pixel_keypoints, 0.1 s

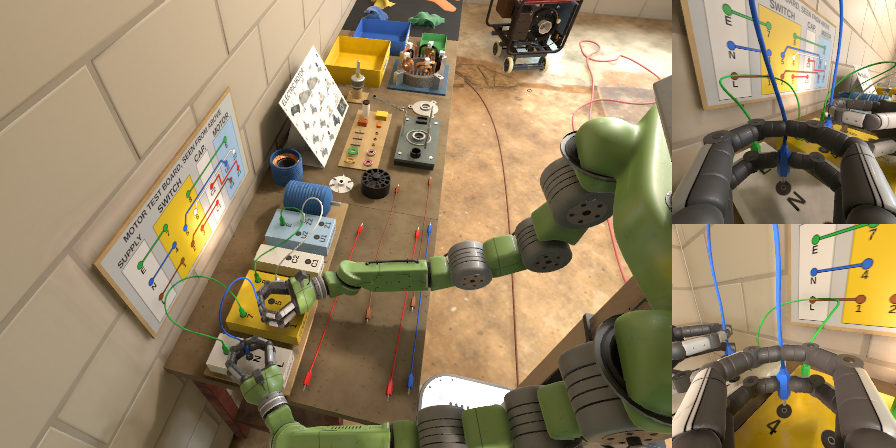R -199 214 1026, -93 28 -22, -36 -71 61, 0, tips 18 -7 130, 18 3 129, -18 11 129, -18 -12 129. L -221 284 966, -52 -65 56, 86 -40 33, 0, tips 19 6 130, 18 -4 129, -18 -11 129, -18 12 129. Base. Camera 1042, -1 -65 -76

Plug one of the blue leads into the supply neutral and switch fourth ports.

R466603504t501523480i500467466m500467471r500534470 L428744502t500477480i500532467m500533472r500466471 B500500500
